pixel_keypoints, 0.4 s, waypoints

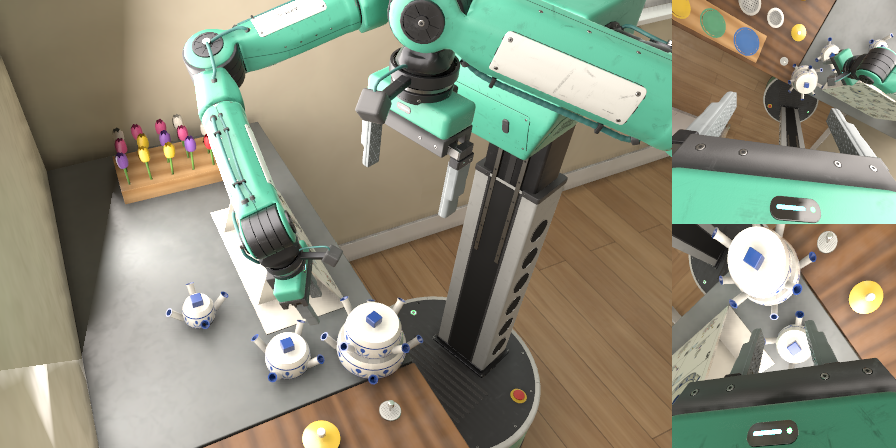R -41 149 1105, 33 65 68, -5 73 -68, 50. L 84 -52 701, -3 73 69, -68 -52 52, 110. Base. Camera 1862, 2 -73 -69

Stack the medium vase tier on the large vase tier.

R407628551434646552447685556 L584296500 B500500500
